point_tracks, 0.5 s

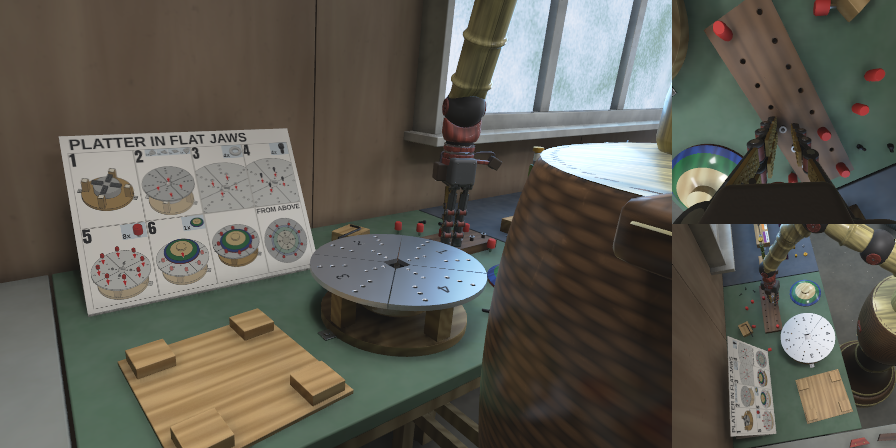R 251 26 1012, -4 95 31, -11 -32 94, 22. Camera 1202, 3 -95 -32
0: (453.9, 182.0, 0.974)
1: (450.9, 237.9, 0.992)
2: (444.4, 231.4, 1.032)

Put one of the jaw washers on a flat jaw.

0: (454.0, 182.1, 0.974)
1: (450.0, 237.0, 0.998)
2: (445.4, 232.5, 1.026)
